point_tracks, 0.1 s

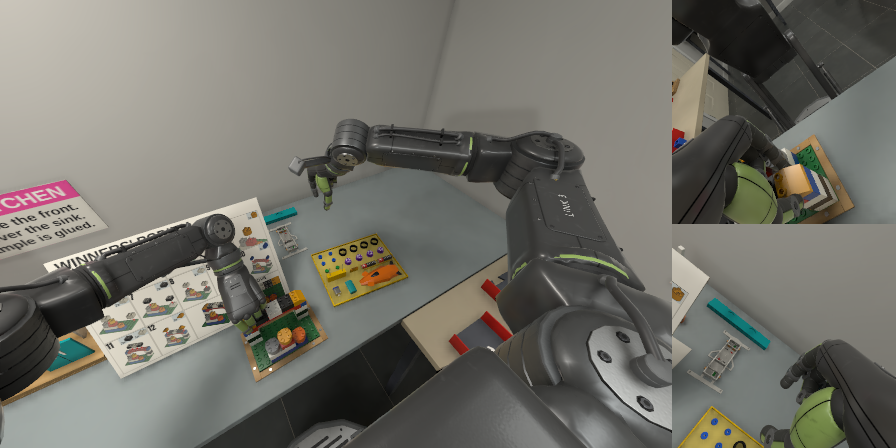R -39 -65 644, 0 71 70, -51 -61 61, 28, tips 15 17 124, 15 76 125, 6 44 74, -10 40 66, -21 39 59. L -204 223 568, 1 72 70, -53 -59 61, 14, tips 15 -25 124, 15 -65 125, 6 -45 63, -10 -42 56, -22 -42 51. Base. Camera 1438, 0 -71 -70
0: (317.7, 156.1, 0.560)
1: (324.5, 203.0, 0.630)
2: (315.8, 193.0, 0.659)
3: (0.015, 0.017, 0.124)
4: (0.015, 0.076, 0.125)
5: (0.006, 0.044, 0.074)
6: (-0.010, 0.040, 0.066)
7: (-0.021, 0.039, 0.059)
10: (229.6, 293.5, 0.484)
11: (243.2, 314.6, 0.578)
12: (247.8, 327.2, 0.557)
13: (0.015, -0.025, 0.124)
14: (0.015, -0.065, 0.125)
15: (0.006, -0.045, 0.063)
16: (-0.010, -0.042, 0.056)
17: (-0.022, -0.042, 0.051)
base: (0.000, 0.000, 0.000)

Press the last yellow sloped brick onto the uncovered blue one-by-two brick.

0: (317.4, 156.1, 0.561)
1: (324.3, 202.9, 0.631)
2: (315.7, 192.9, 0.660)
6: (-0.010, 0.040, 0.065)
10: (230.2, 294.1, 0.485)
11: (244.4, 317.7, 0.575)
12: (247.1, 325.1, 0.563)
13: (0.016, -0.035, 0.122)
14: (0.017, -0.054, 0.122)
16: (-0.011, -0.043, 0.056)
17: (-0.022, -0.042, 0.050)
